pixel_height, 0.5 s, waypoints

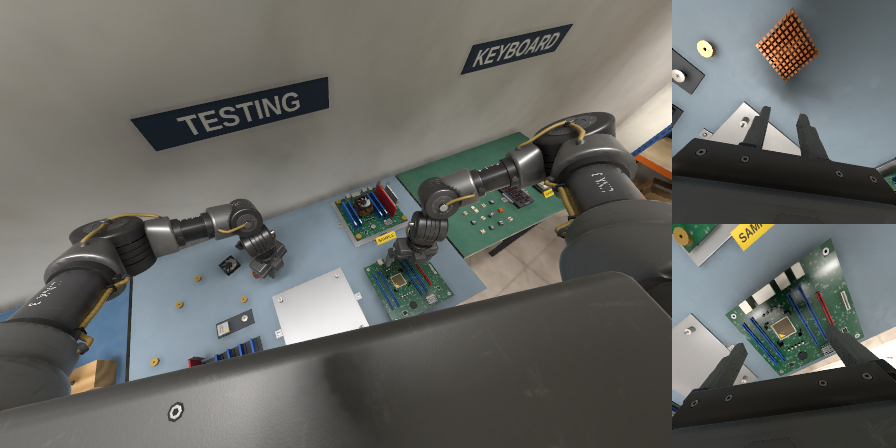R 228 675 296, 0 100 0, 100 0 9, 110. L -208 733 289, 0 100 0, 54 0 84, 38. Base. Camera 813, 0 84 55, 100 0 0

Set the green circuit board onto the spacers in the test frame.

R400273073500462501500 L221270073500467500500 B500500500
